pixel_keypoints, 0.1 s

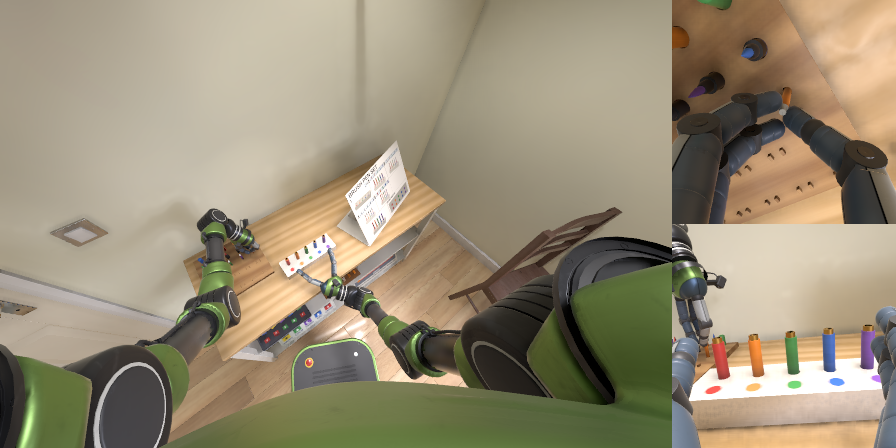R -82 152 902, -58 -79 20, 80 -50 33, 126, tips 0 -75 146, 12 74 147, -12 74 147. L -375 111 974, -7 50 87, 100 9 3, 0, tips 0 8 146, 12 -10 147, -12 -6 146. Base. Camera 939, 0 -54 -84

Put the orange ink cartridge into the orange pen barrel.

Rt500500500i500500500m500500500 L404513476t500489494i500510495m500506496 B500500500
